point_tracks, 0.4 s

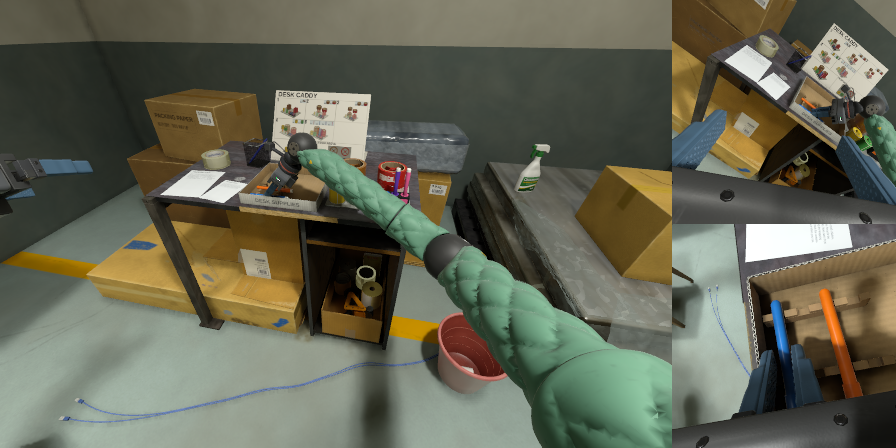R -225 -104 906, -61 57 56, 20 -57 80, 17. L -457 -71 433, 8 -23 97, 94 -29 -14, 110. Base. Camera 486, 0 -81 -59
0: (286.1, 167.7, 0.839)
1: (265.7, 194.6, 0.891)
2: (270.0, 189.4, 0.920)
10: (-62.1, 186.8, 0.317)
11: (82.9, 165.8, 0.424)
12: (18.7, 191.5, 0.443)
base: (0.000, 0.000, 0.000)

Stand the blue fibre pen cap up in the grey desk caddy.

0: (286.1, 169.0, 0.841)
1: (265.9, 195.9, 0.894)
2: (270.3, 190.6, 0.923)
10: (-62.1, 186.8, 0.317)
11: (82.9, 165.9, 0.424)
12: (18.6, 191.5, 0.443)
